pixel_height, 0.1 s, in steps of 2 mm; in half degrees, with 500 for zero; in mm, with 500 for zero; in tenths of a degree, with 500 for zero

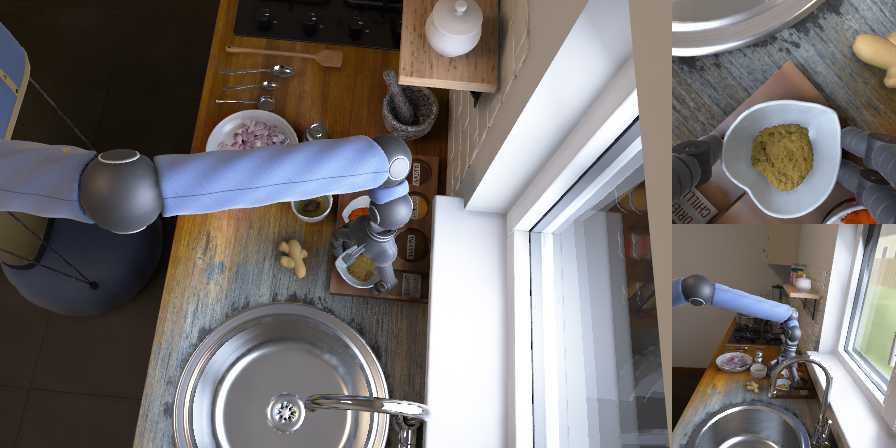R 81 1265 372, -15 98 -12, -62 0 78, 95, tips 0 -62 177, 15 56 178, -15 54 178. Base. Camera 2214, 2 94 35, 100 -2 0

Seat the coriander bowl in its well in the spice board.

R360265476500500500506t500496500i500504500m500504500
